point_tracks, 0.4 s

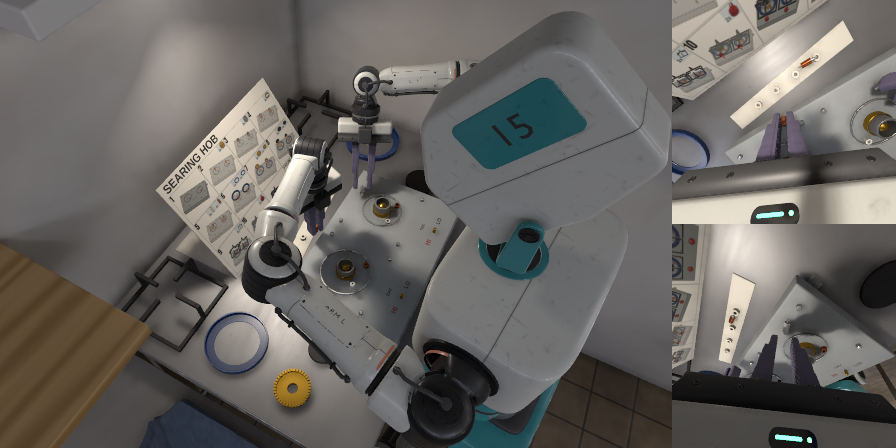R 68 -106 1223, -1 87 49, 100 3 -3, 24. L -50 8 1152, 0 58 81, 78 -51 36, 11. Base. Camera 1032, -1 -58 -81
0: (363.4, 137.6, 1.164)
1: (353.0, 181.9, 1.223)
2: (369.9, 182.4, 1.222)
10: (312.2, 195.3, 1.054)
11: (319.2, 223.0, 1.157)
12: (309.3, 229.5, 1.146)
base: (0.000, 0.000, 0.000)

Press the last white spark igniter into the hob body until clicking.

0: (364.3, 132.0, 1.196)
1: (353.5, 178.7, 1.226)
2: (370.3, 179.4, 1.225)
10: (342.2, 206.5, 1.007)
11: (344.5, 235.0, 1.109)
12: (339.6, 240.8, 1.099)
